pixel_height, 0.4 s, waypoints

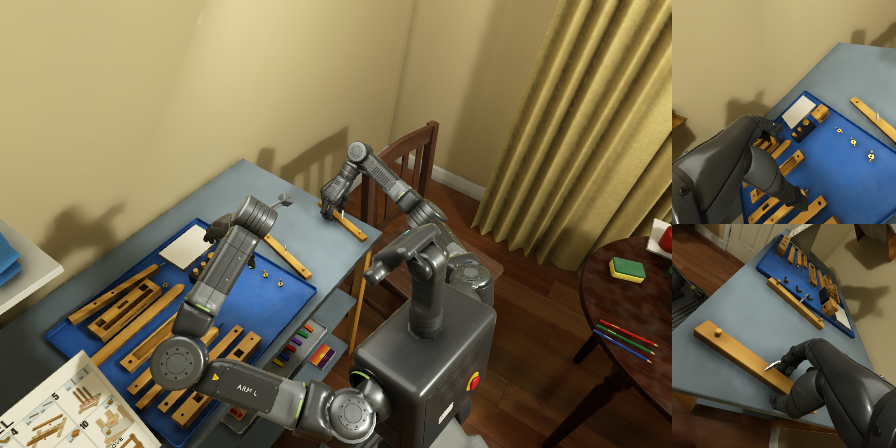R 77 1121 1137, -1 100 -1, -72 -1 -70, 34, tips 15 22 125, 23 71 125, 7 71 125, -10 41 63, -22 40 56. L -178 881 757, 0 100 0, 72 0 -70, 96, tips 15 12 123, 21 -106 124, 4 -106 125, -13 -107 122, -28 -104 102. Base. Camera 1137, 5 72 70, 100 -7 0

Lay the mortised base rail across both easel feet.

R335199081500500500501i500501500m500500500r500499503l501500503 L235248256500500500500 B500500500
